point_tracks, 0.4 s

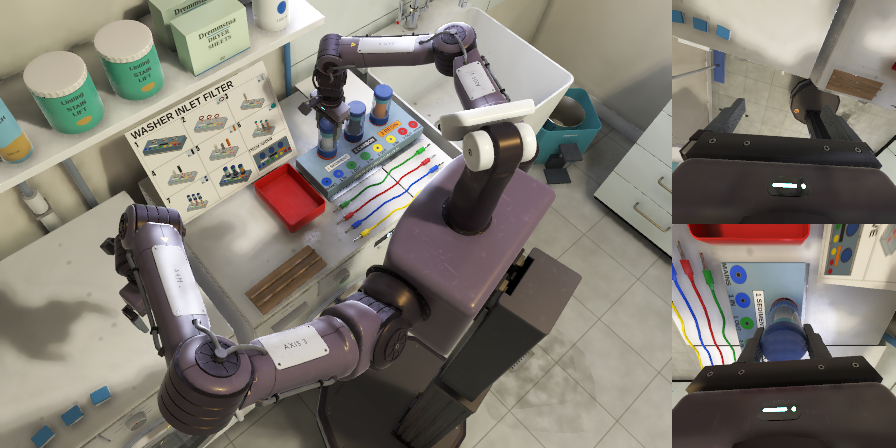R -22 -265 1531, -5 51 86, -71 -62 33, 55. L -328 154 1048, -4 51 86, 62 -66 43, 110. Base. Camera 1320, 5 -51 -86
0: (329.1, 99.3, 1.428)
1: (336.7, 136.9, 1.518)
2: (318.0, 121.9, 1.543)
10: (150.1, 276.0, 0.945)
11: (189.9, 278.8, 1.076)
12: (139.6, 327.5, 1.020)
base: (0.000, 0.000, 0.000)

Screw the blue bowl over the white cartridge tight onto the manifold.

0: (328.7, 99.6, 1.427)
1: (326.1, 137.6, 1.515)
2: (327.9, 121.3, 1.546)
10: (149.8, 276.2, 0.946)
11: (189.7, 279.0, 1.076)
12: (139.4, 327.7, 1.021)
